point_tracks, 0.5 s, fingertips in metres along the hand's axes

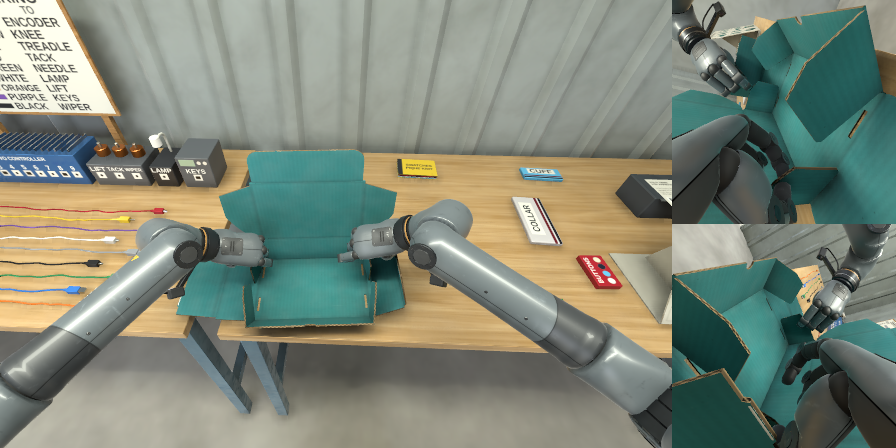R 63 67 691, -7 24 97, -100 1 -7, 28, tips 17 16 108, 27 77 109, 6 44 75, -13 40 67. L -180 81 715, 4 20 98, -100 3 3, 0, tips 17 -36 107, 24 -50 109, 6 -45 63, -14 -43 56. Base. Head 0 46. Camera 627, 0 -70 -72
0: (374.0, 243.4, 0.575)
1: (374.3, 253.1, 0.693)
2: (352.8, 253.4, 0.690)
3 thumb: (0.017, 0.016, 0.108)
4 index: (0.027, 0.077, 0.109)
5 middle: (0.006, 0.044, 0.075)
6 ring: (-0.013, 0.040, 0.067)
10: (238.2, 252.9, 0.598)
11: (251.8, 258.4, 0.715)
12: (260.5, 258.2, 0.715)
13 thumb: (0.017, -0.036, 0.107)
14 index: (0.024, -0.050, 0.109)
15 middle: (0.006, -0.045, 0.063)
16 ring: (-0.014, -0.043, 0.056)
base: (0.000, 0.000, 0.000)
head: (-0.001, 0.802)

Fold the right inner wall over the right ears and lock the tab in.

0: (372.7, 245.7, 0.606)
1: (373.6, 254.8, 0.724)
2: (352.5, 255.1, 0.721)
3 thumb: (0.017, 0.016, 0.107)
4 index: (0.027, 0.078, 0.109)
10: (238.8, 253.4, 0.600)
11: (252.1, 259.0, 0.718)
12: (260.8, 258.8, 0.718)
13 thumb: (0.022, -0.053, 0.099)
14 index: (0.023, -0.032, 0.094)
16 ring: (-0.013, -0.043, 0.056)
